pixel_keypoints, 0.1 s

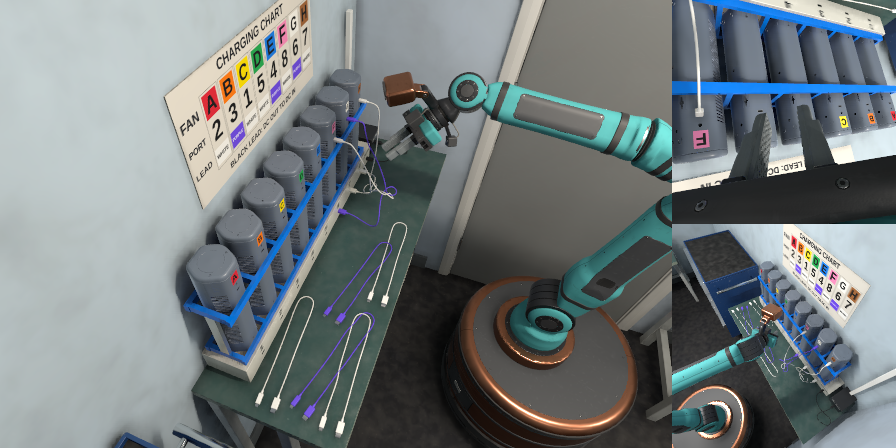R 134 -184 1065, -77 53 35, 22 74 -64, 26. Camera 1833, 0 -66 -75

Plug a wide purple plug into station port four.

R581382490539423480547440481
